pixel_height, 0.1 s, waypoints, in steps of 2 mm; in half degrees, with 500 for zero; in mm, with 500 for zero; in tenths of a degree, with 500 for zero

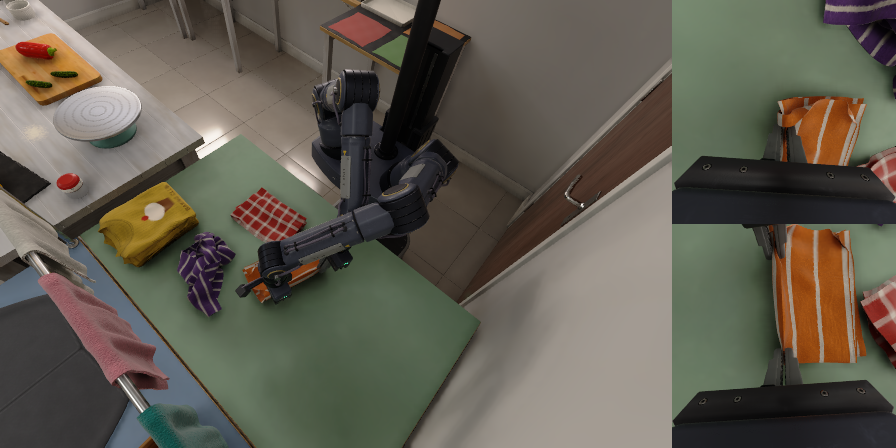R 22 905 388, -33 92 -19, -51 0 86, 4. L -113 905 306, -9 100 -1, -51 -3 86, 7. Base. Camera 1747, 6 86 51, 100 -7 0

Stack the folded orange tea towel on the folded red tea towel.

R320256445500483500496 L275289446500482500498 B500500500
